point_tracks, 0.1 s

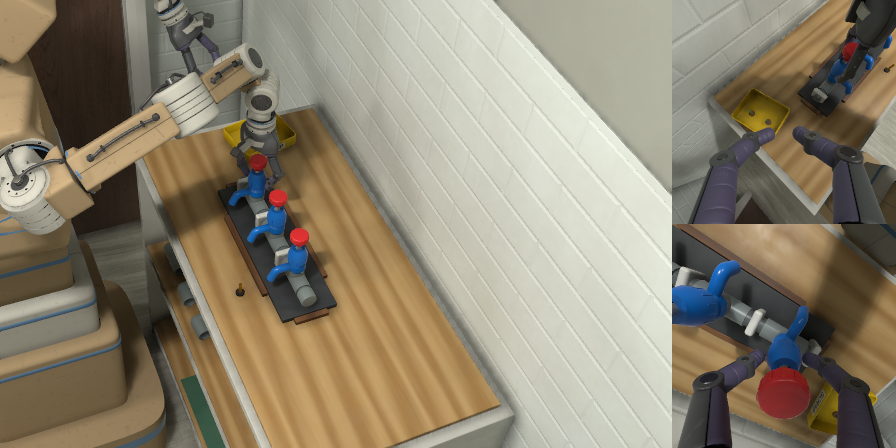R -166 -99 1948, -10 67 74, -80 -50 34, 43, tips 0 -30 146, 0 29 146. L -264 -320 1993, 46 73 50, -35 67 -66, 20, tips 0 18 146, 0 -18 146. Base. Camera 1512, 10 -67 -74
0: (259.1, 134.5, 1.859)
1: (268.3, 183.5, 1.937)
2: (245.4, 169.2, 1.959)
3: (0.000, -0.030, 0.146)
4: (0.000, 0.029, 0.146)
10: (182.9, 28.8, 1.932)
11: (209.0, 80.5, 1.980)
12: (216.9, 70.2, 2.006)
13: (0.000, 0.018, 0.146)
14: (0.000, -0.018, 0.146)
base: (0.000, 0.000, 0.000)

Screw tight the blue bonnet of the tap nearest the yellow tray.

0: (259.1, 134.4, 1.860)
1: (271.8, 178.5, 1.948)
2: (241.9, 174.2, 1.948)
4: (0.000, 0.030, 0.147)
